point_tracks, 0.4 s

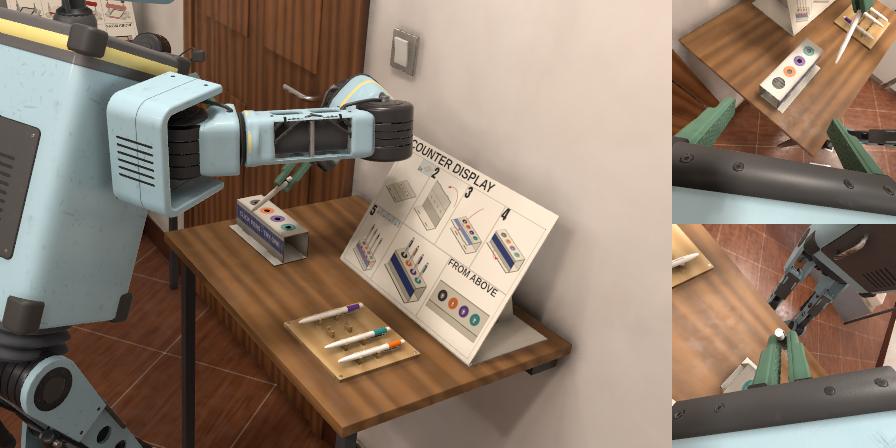R -101 -80 1632, -60 78 -18, -73 -62 -27, 9. L -280 -206 1814, 57 82 5, -46 37 -81, 110. Base. Camera 849, 8 -89 -44
0: (319.9, 135.1, 1.654)
1: (288.7, 186.7, 1.636)
2: (277.4, 177.1, 1.628)
10: (174.1, 82.1, 1.808)
11: (188.2, 136.5, 1.762)
12: (223.1, 120.0, 1.867)
base: (0.000, 0.000, 0.000)

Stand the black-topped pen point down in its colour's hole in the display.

0: (308.8, 116.5, 1.717)
1: (273.1, 161.1, 1.692)
2: (266.0, 155.7, 1.699)
10: (174.0, 82.1, 1.808)
11: (188.1, 136.5, 1.762)
12: (223.0, 119.9, 1.867)
